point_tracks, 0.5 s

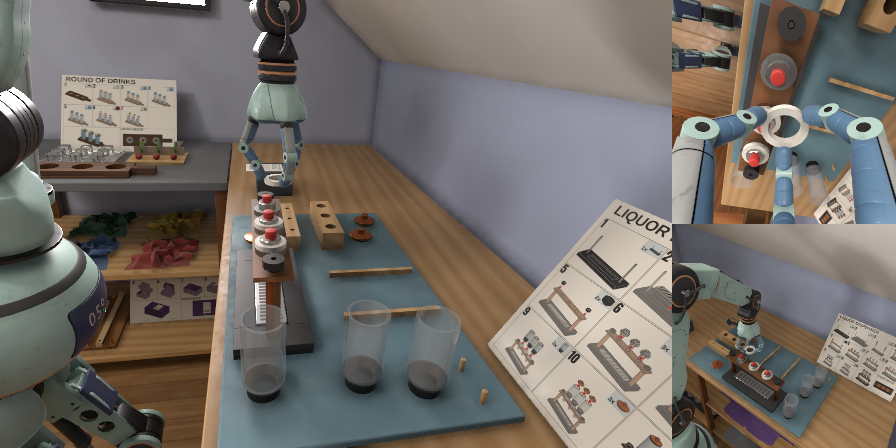R -101 -87 692, -6 92 40, 100 7 -1, 42, tips 0 -27 147, 24 14 147, -28 16 147. Base. Camera 449, 7 -91 -41
0: (276.6, 100.2, 0.644)
1: (258.7, 171.2, 0.692)
2: (294.5, 173.6, 0.692)
3: (0.000, -0.027, 0.147)
4: (0.024, 0.014, 0.147)
5: (-0.028, 0.016, 0.147)
base: (0.000, 0.000, 0.000)

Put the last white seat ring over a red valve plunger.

0: (264.6, 122.5, 0.687)
1: (252.0, 188.0, 0.735)
2: (277.9, 189.4, 0.737)
3: (0.000, -0.022, 0.145)
4: (0.019, 0.010, 0.144)
5: (-0.022, 0.012, 0.145)
